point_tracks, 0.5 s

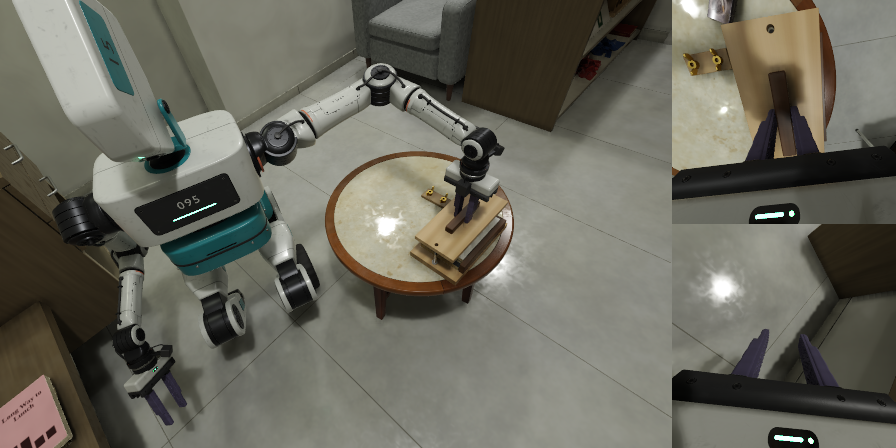R -462 538 1004, 35 90 27, -22 36 -90, 50. L 370 -25 1018, 14 62 77, 69 50 -53, 24. Base. Camera 1364, -14 -62 -77
0: (153.5, 378.1, 0.971)
1: (181.6, 400.5, 1.035)
2: (166.1, 421.1, 0.972)
10: (468.6, 185.1, 0.925)
11: (468.8, 217.9, 1.006)
12: (455.6, 210.6, 1.029)
base: (0.000, 0.000, 0.000)

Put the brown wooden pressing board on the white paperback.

10: (467.5, 186.5, 0.931)
11: (465.0, 217.1, 1.017)
12: (458.8, 213.8, 1.028)
